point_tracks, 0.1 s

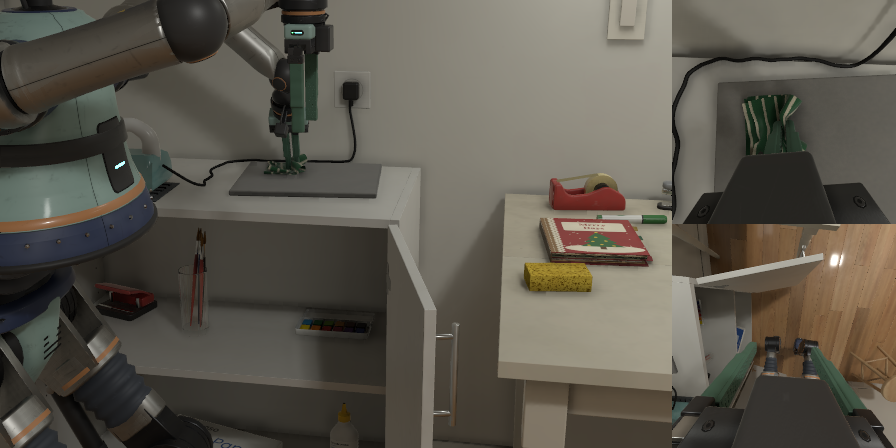R -45 -156 1340, 1 95 30, -19 30 -94, 80. L -94 -132 1986, 3 73 69, 100 0 -5, 5. Camera 1305, -1 -95 -30
0: (302.8, 34.0, 1.303)
1: (311.2, 110.6, 1.386)
2: (296.4, 123.7, 1.293)
10: (288.0, 118.1, 1.903)
11: (297.5, 162.4, 1.985)
12: (285.9, 162.5, 1.986)

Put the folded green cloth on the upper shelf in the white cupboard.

0: (302.9, 34.0, 1.304)
1: (311.4, 110.6, 1.387)
2: (296.6, 123.5, 1.294)
10: (286.2, 120.7, 1.905)
11: (294.6, 165.2, 1.987)
12: (284.7, 165.1, 1.988)
